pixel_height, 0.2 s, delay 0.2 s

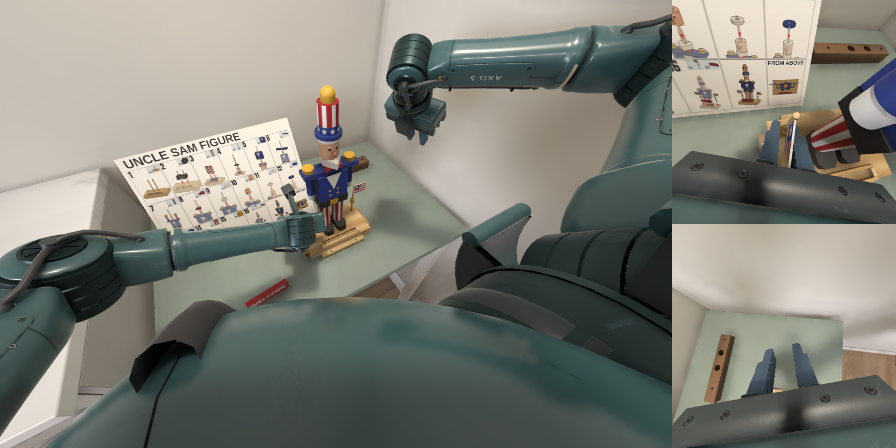R 196 293 501, 39 82 41, 73 0 -68, 25. L -94 498 408, -11 70 70, 99 0 15, 13. Base. Head -29 52. Camera 576, 0 78 62, 100 0 0

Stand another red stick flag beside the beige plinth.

R416136283 L301219078499562500488 B500500500
